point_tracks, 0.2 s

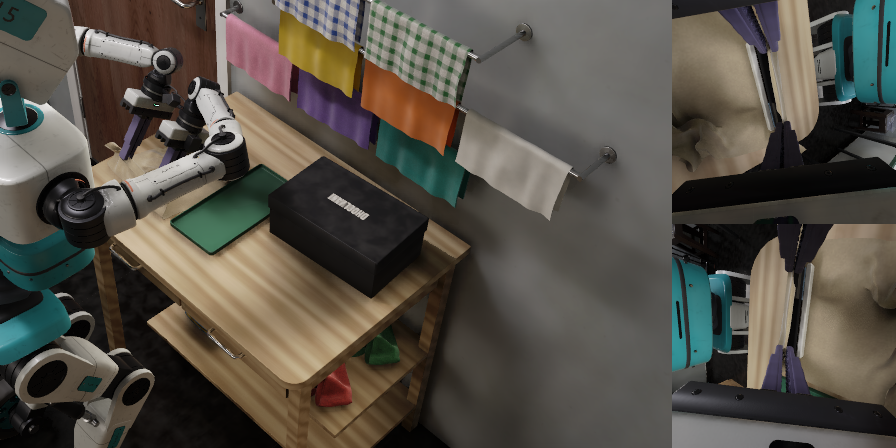R -423 -89 2105, -46 84 29, 57 3 82, 7. L -519 -173 2168, -45 84 30, -57 -1 -82, 2. Base. Camera 1480, 7 -71 -70
0: (179.4, 142.8, 2.070)
1: (155.1, 185.6, 2.094)
2: (163.3, 186.3, 2.116)
10: (144.5, 110.9, 2.132)
11: (122.3, 152.9, 2.159)
12: (129.1, 153.6, 2.177)
base: (0.000, 0.000, 0.000)

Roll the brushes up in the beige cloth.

0: (179.4, 142.4, 2.068)
1: (155.2, 185.2, 2.093)
2: (163.3, 185.9, 2.115)
10: (144.2, 110.4, 2.130)
11: (122.5, 152.5, 2.159)
12: (128.7, 153.1, 2.175)
